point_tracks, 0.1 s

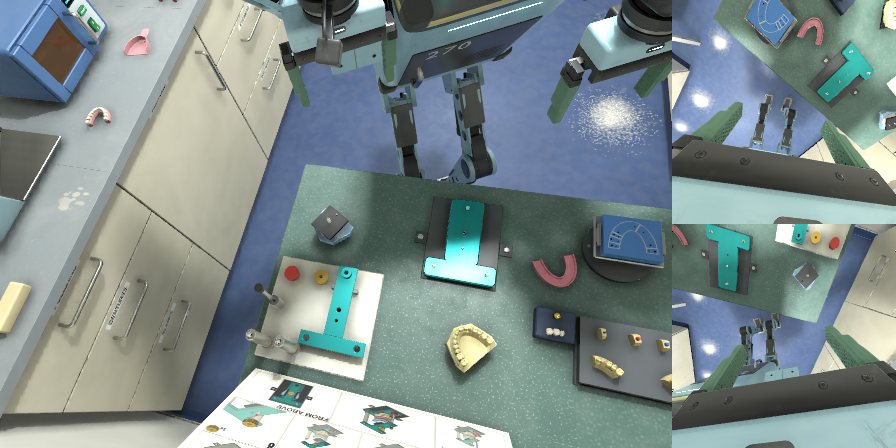R 14 -193 559, 16 40 90, -96 28 5, 110. L 352 -166 541, 15 40 90, -96 28 4, 110. Base. Camera 733, -15 -40 -90
0: (330.1, 5.1, 0.451)
1: (390.7, 68.6, 0.556)
2: (299.8, 96.4, 0.562)
10: (648.6, 21.7, 0.433)
11: (551.7, 112.5, 0.544)
12: (647.8, 84.1, 0.539)
base: (0.000, 0.000, 0.000)

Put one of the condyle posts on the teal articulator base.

0: (315.7, 6.0, 0.448)
1: (381.5, 71.1, 0.550)
2: (289.7, 98.2, 0.559)
10: (648.2, 21.8, 0.433)
11: (551.5, 112.6, 0.544)
12: (647.6, 84.2, 0.539)
